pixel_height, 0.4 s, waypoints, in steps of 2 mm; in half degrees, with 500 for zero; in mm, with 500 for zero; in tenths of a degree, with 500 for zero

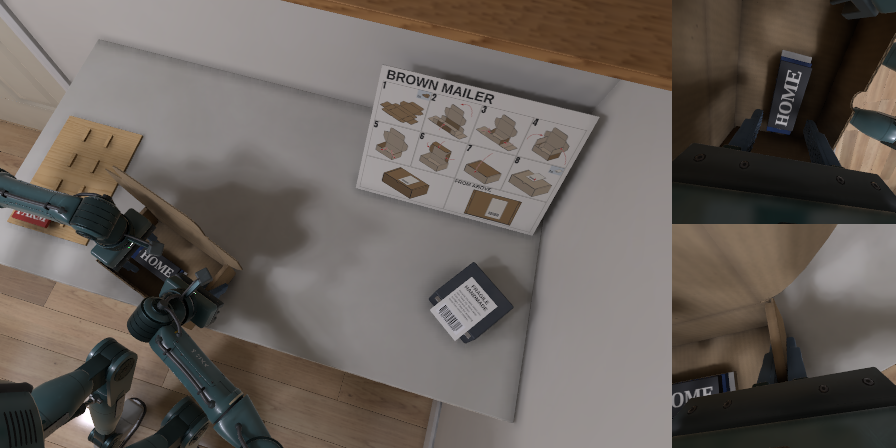R -247 964 223, 32 83 47, 82 0 -57, 9. L -405 932 286, 0 100 0, -56 0 -83, 58. Base. Camera 1792, 0 93 36, 100 0 0

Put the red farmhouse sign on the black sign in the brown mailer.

R218286413500500500498 L110232457500500500500 B500500500
